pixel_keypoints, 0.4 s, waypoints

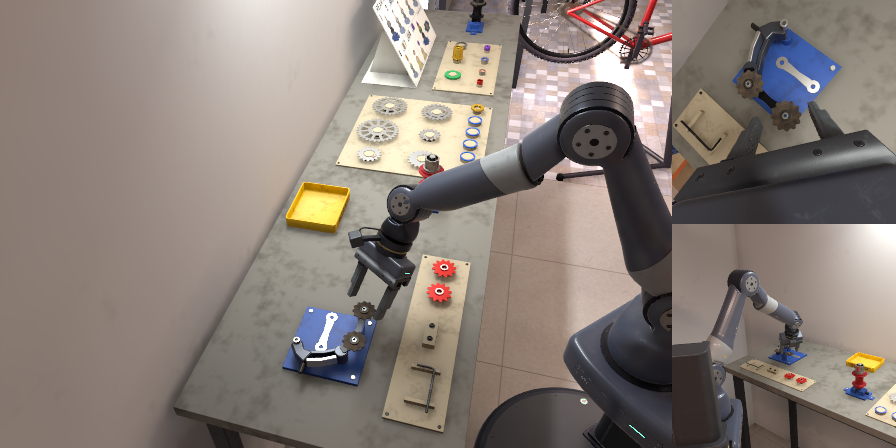R 60 154 1090, -34 86 37, -62 -50 60, 68. Base. Camera 929, -4 -74 -67

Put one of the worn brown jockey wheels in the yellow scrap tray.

R552546510540637516518607504 B500500500
